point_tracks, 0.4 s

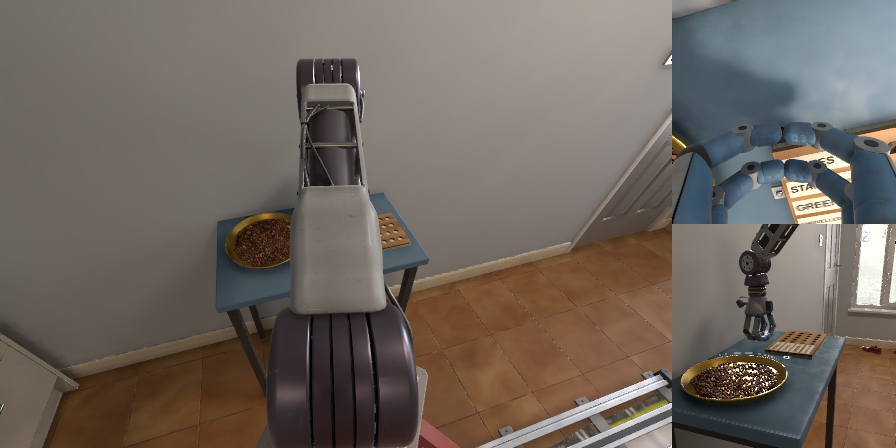R -23 -30 1037, 1 78 63, 100 -5 5, 1, tips 18 -9 130, 18 8 130, -18 6 130, -18 -7 130. Head -69 42. Camera 707, 0 -75 -66
0: (327.7, 185.5, 0.962)
1: (325.7, 214.6, 1.037)
2: (331.5, 214.3, 1.038)
3: (0.018, -0.009, 0.130)
4: (0.018, 0.008, 0.130)
5: (-0.018, 0.006, 0.130)
6: (-0.018, -0.007, 0.130)
head: (-1.198, 0.727)

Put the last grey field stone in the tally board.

0: (354.7, 182.8, 0.952)
1: (350.9, 212.6, 1.026)
2: (356.5, 212.1, 1.028)
3: (0.018, -0.007, 0.129)
4: (0.018, 0.005, 0.129)
5: (-0.018, 0.003, 0.129)
6: (-0.018, -0.005, 0.129)
